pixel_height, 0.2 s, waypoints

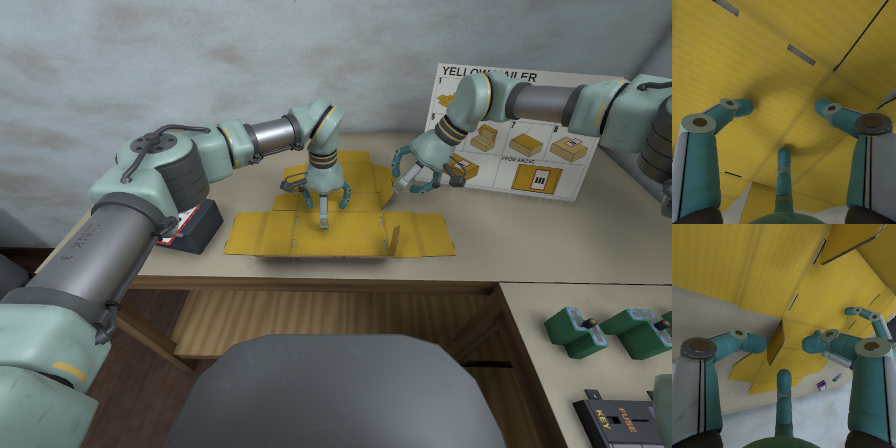R 154 429 506, -44 90 5, -90 -44 8, 44, tips 0 -30 133, 26 15 133, -26 15 133. L -26 500 494, 1 100 0, -86 1 52, 79, tips 0 47 147, 41 -24 147, -41 -24 147. Base. Head 0 48. Camera 517, 0 74 67, 100 0 0

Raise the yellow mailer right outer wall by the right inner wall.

R428201069498495488499t500500499i500500500m500500500 L324215000501498501501t500502501i497493502m500506501 B500500500 E499500
